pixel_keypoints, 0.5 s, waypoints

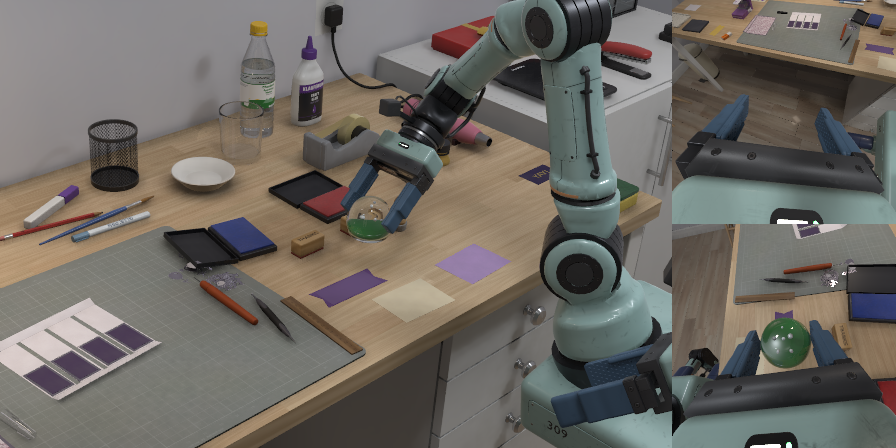R 50 -17 1646, -55 81 -18, -74 -37 56, 69. L 237 159 1065, -80 31 52, 49 -19 85, 94. Camera 894, 6 -87 -49

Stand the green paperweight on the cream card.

R608457488600576487552551477 L862702500
